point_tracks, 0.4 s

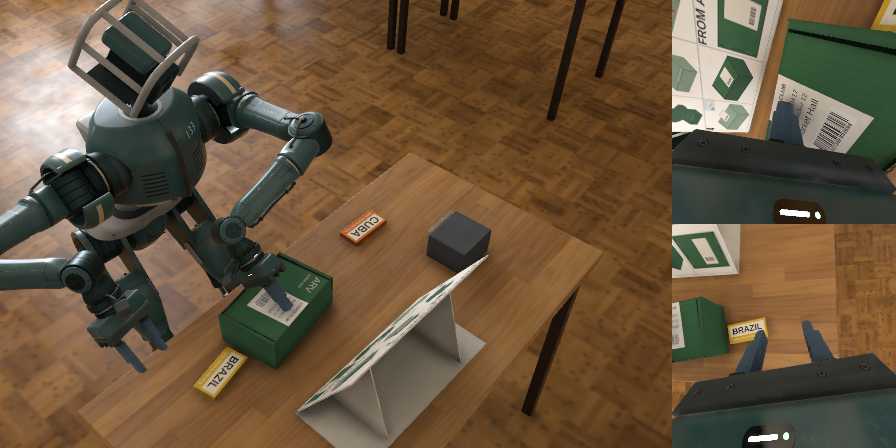R -356 252 1376, 49 79 36, -51 60 -62, 50. L -110 177 1576, 57 78 27, -63 20 75, 0. Base. Camera 1331, 0 -72 -70
0: (111.5, 307.5, 1.332)
1: (161.2, 341.7, 1.397)
2: (136.7, 367.7, 1.354)
10: (252.1, 261.9, 1.544)
11: (282.1, 304.2, 1.584)
12: (287.4, 303.1, 1.569)
base: (0.000, 0.000, 0.000)

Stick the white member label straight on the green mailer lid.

0: (111.8, 308.1, 1.332)
1: (161.5, 342.2, 1.397)
2: (137.0, 368.2, 1.354)
10: (253.1, 260.7, 1.538)
11: (283.1, 303.1, 1.578)
12: (288.4, 302.1, 1.563)
